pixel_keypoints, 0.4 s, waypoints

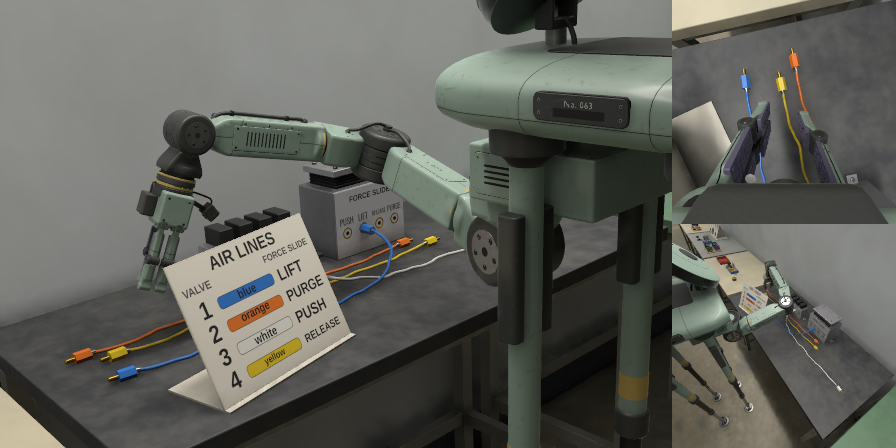R -307 86 1379, -28 95 10, -47 -22 86, 36. Base. Camera 593, -7 -95 -29

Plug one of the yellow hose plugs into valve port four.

R293540491298653500283639495
